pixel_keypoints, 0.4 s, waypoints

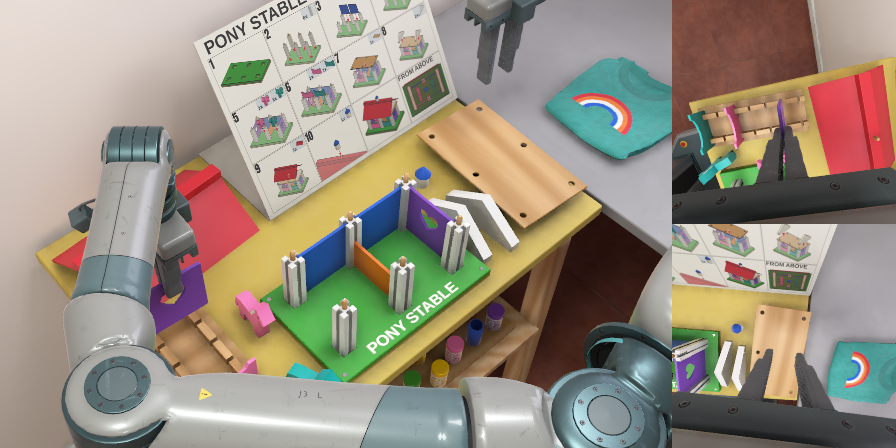R 259 -252 1485, 1 63 78, 79 -48 38, 37. L -229 84 1266, 0 63 78, -61 -62 50, 4. Base. Camera 1908, 0 -63 -78

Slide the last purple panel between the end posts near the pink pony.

R667178500643279499671256501 L369467475379544477379562477 B500500500
